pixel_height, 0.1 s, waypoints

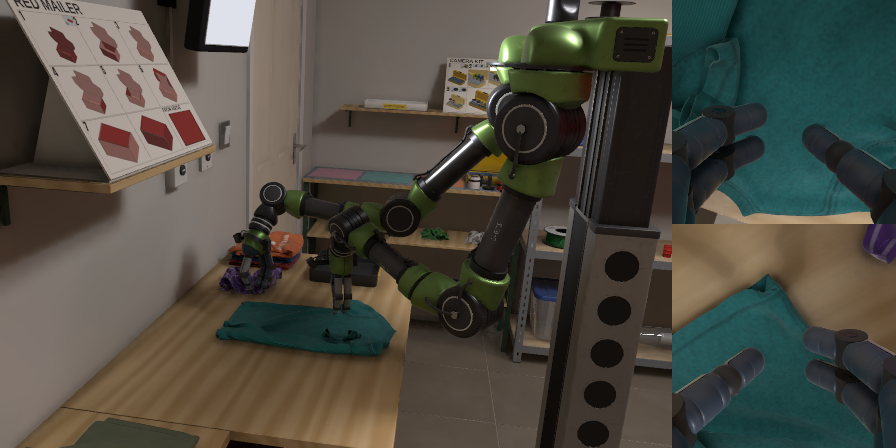R -190 606 1560, 0 100 0, 57 1 82, 24, tips 0 -21 146, 12 20 147, -12 20 147. L 32 601 1429, 0 100 0, -22 0 98, 22, tips 0 20 145, 12 -19 146, -12 -19 146. Base. Camera 678, 1 27 96, 100 -4 0

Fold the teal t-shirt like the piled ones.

R253286072499500500501t500500500i500500500m500500500 L337303077500500500501t500500500i500500500m500499500 B500487499
